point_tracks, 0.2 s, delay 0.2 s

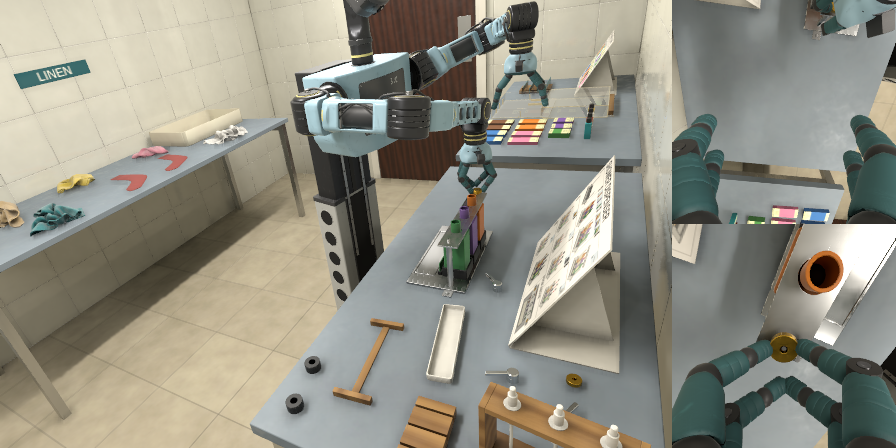R 405 -109 1230, 17 87 46, -98 10 16, 17, tips 18 -16 129, 19 17 130, -19 6 126, -19 -4 126. L 524 -349 1214, 17 87 46, -90 -5 43, 112, tips 19 66 131, 19 -67 131, -19 -66 131, -19 66 131. Base. Camera 686, -17 -87 -46
0: (474.4, 145.7, 1.175)
1: (481.7, 184.6, 1.227)
2: (468.4, 186.1, 1.233)
3: (0.018, -0.016, 0.129)
4: (0.019, 0.017, 0.130)
5: (-0.019, 0.006, 0.126)
6: (-0.019, -0.004, 0.126)
10: (519.7, 56.5, 1.159)
11: (494.0, 102.4, 1.242)
12: (544.2, 99.0, 1.186)
13: (0.019, 0.066, 0.131)
14: (0.019, -0.067, 0.131)
15: (-0.019, -0.066, 0.131)
16: (-0.019, 0.066, 0.131)
base: (0.000, 0.000, 0.000)

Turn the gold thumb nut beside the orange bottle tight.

0: (480.8, 145.7, 1.165)
1: (484.2, 186.8, 1.211)
2: (478.6, 184.7, 1.229)
3: (0.018, 0.008, 0.118)
4: (0.019, -0.019, 0.108)
5: (-0.019, -0.018, 0.110)
6: (-0.019, 0.020, 0.110)
10: (519.7, 56.5, 1.159)
11: (494.0, 102.4, 1.242)
12: (544.0, 99.0, 1.186)
16: (-0.019, 0.065, 0.131)
